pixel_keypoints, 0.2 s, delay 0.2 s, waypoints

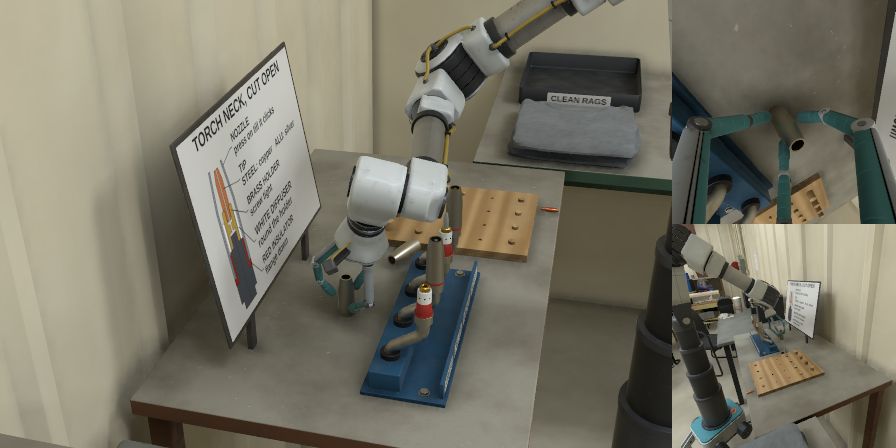R 19 119 1508, -13 59 79, -36 -77 52, 38, tips 0 -25 199, 22 13 199, -22 13 199. Base. Camera 869, -2 -88 -48

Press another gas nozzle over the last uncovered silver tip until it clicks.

R520521490517606490503560492t500499501i502500501m499500501 B500500500
